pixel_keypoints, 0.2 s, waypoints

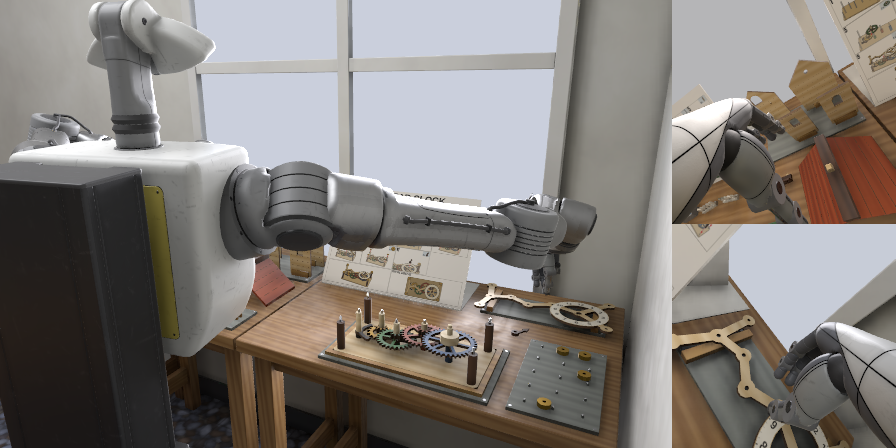R 519 154 1301, 2 96 29, 7 -29 95, 27, tips 15 29 134, 25 72 135, 6 73 135, -11 44 71. L -276 4 1448, 2 96 29, -33 28 -90, 104, tips 9 10 133, 25 -112 135, 6 -113 135, -11 -113 131. Base. Camera 607, -2 -96 -29

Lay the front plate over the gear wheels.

R708538507706612503700598509t500500500i500500500m500500500r500500500 L397438500389510500411492500 B500501500
